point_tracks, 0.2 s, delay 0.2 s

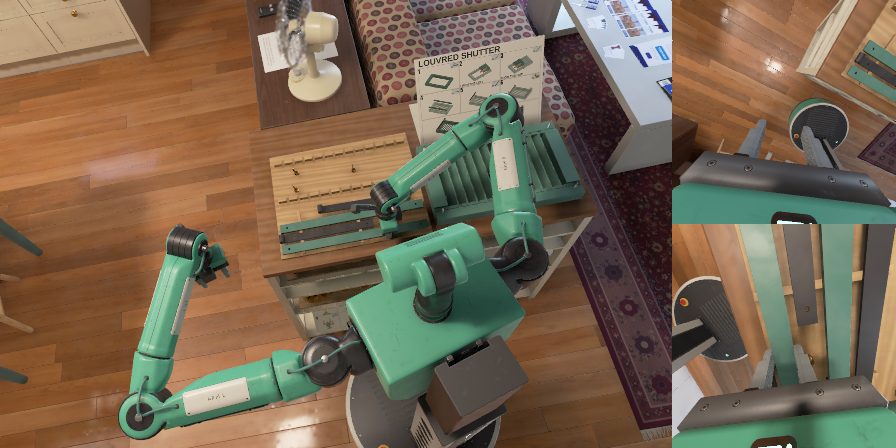R 161 19 1642, 10 46 88, -15 -87 47, 29. L -317 142 1360, 10 46 88, 90 -42 12, 52. Base. Camera 1504, -10 -46 -88
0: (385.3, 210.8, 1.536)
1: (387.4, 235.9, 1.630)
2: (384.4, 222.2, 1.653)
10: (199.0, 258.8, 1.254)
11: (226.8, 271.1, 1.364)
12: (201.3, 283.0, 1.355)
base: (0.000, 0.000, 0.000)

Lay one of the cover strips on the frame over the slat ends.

0: (386.4, 202.2, 1.495)
1: (387.6, 224.3, 1.596)
2: (386.4, 218.6, 1.606)
10: (199.0, 258.8, 1.254)
11: (226.9, 271.1, 1.364)
12: (201.4, 283.0, 1.355)
